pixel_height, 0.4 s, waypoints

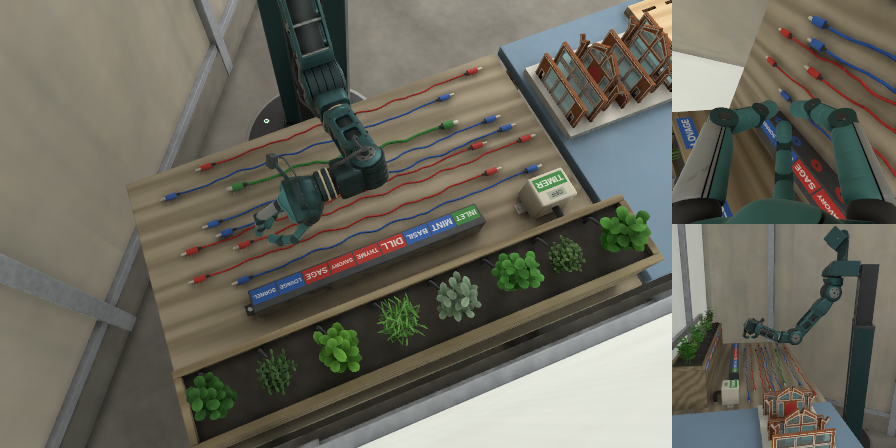R -175 925 352, -67 70 -26, 65 72 25, 17, tips 0 -17 153, 15 8 152, -15 8 152. Base. Camera 1057, -4 93 37, 100 4 0

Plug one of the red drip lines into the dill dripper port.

R268226066499498501501t500500500i500500500m500500500 B500500500
